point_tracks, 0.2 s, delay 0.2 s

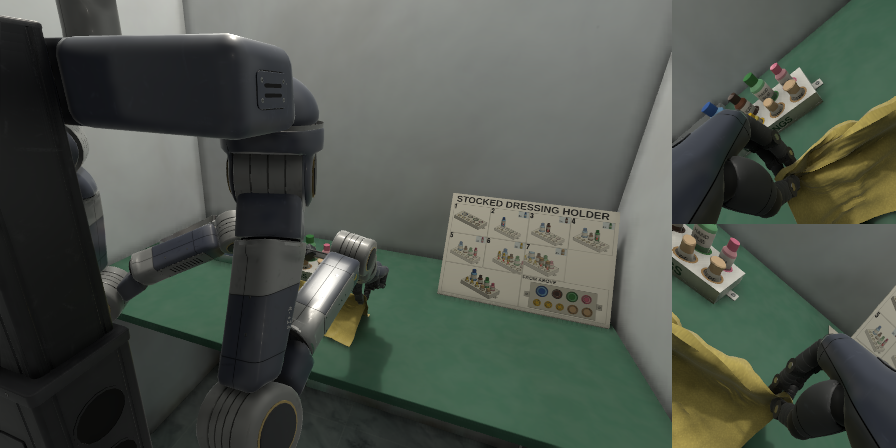R 59 172 807, 3 86 50, 33 -48 81, 0, tips 15 42 123, 24 53 126, 6 58 123, -10 43 56, -22 41 51. L -141 143 870, 3 87 50, -33 48 -81, 0, tips 17 -39 123, 24 -55 125, 6 -53 124, -10 -43 56, -22 -42 51. Base. Camera 541, 3 -93 -36
0: (361.0, 254.9, 0.747)
1: (359.2, 299.9, 0.799)
2: (361.6, 294.2, 0.815)
3: (0.015, 0.042, 0.123)
4: (0.024, 0.053, 0.126)
5: (0.006, 0.058, 0.123)
6: (-0.010, 0.043, 0.056)
7: (-0.022, 0.041, 0.051)
10: (273.4, 239.6, 0.810)
11: (277.0, 282.3, 0.862)
12: (280.7, 277.4, 0.879)
13: (0.017, -0.039, 0.123)
14: (0.024, -0.055, 0.125)
15: (0.006, -0.053, 0.124)
16: (-0.010, -0.043, 0.056)
17: (-0.022, -0.042, 0.051)
base: (0.000, 0.000, 0.000)

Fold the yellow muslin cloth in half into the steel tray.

0: (356.6, 237.5, 0.736)
1: (356.2, 281.9, 0.796)
2: (358.6, 276.1, 0.811)
3: (0.016, 0.050, 0.120)
4: (0.022, 0.045, 0.123)
5: (0.006, 0.055, 0.122)
6: (-0.011, 0.043, 0.056)
7: (-0.021, 0.041, 0.051)
10: (268.6, 223.2, 0.799)
11: (274.1, 265.4, 0.859)
12: (277.8, 260.4, 0.874)
13: (0.017, -0.047, 0.120)
14: (0.023, -0.050, 0.123)
15: (0.006, -0.050, 0.122)
